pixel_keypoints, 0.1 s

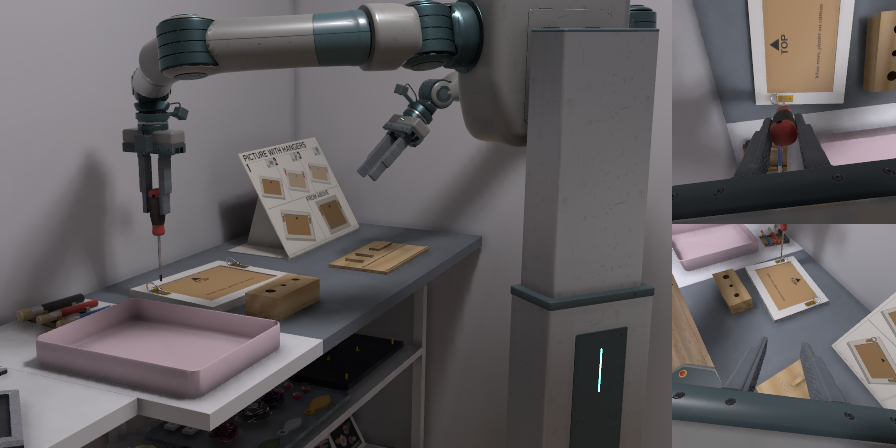R 79 -123 2157, -64 75 -13, -41 -19 89, 50. L -382 -35 1912, 0 98 21, 90 9 -42, 33. Base. Camera 580, 0 -98 -21

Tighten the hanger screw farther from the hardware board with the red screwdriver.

R563367500 L319390500325474504317473496 B500500500
